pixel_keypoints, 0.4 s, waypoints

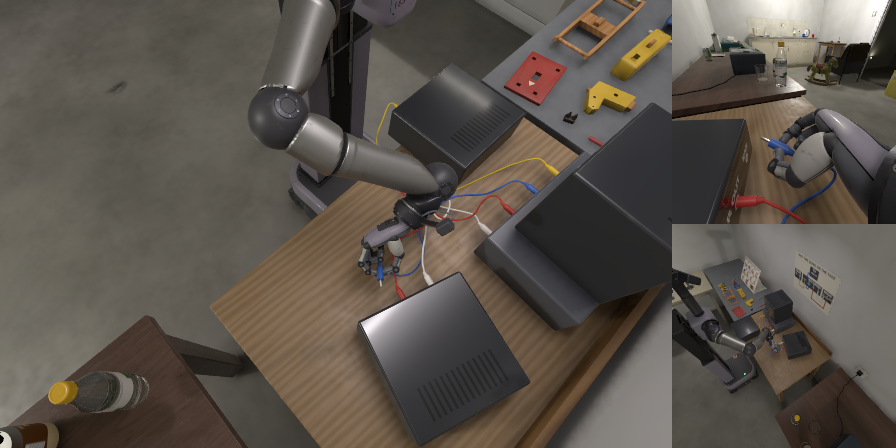R 80 97 703, 0 94 33, -100 0 0, 2, tips 14 27 90, 15 47 92, 6 38 53, -8 36 47. Base. Camera 1560, -2 -40 -92

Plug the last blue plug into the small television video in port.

R549481500551571502542571501t502503499i501496498m500500502r500500502 B500500500
